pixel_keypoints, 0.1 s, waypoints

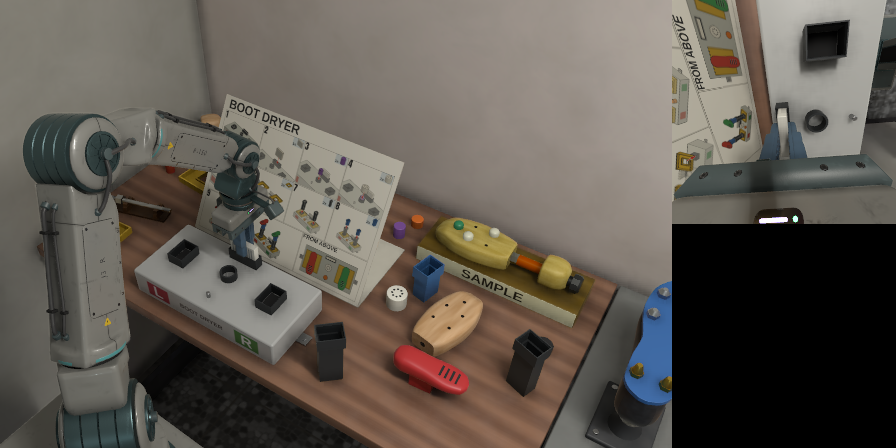R -177 44 1357, -1 73 68, -55 57 -61, 11. Base. Camera 1059, 1 -73 -68

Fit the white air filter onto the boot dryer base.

R403464501417523504402544497 B500500500
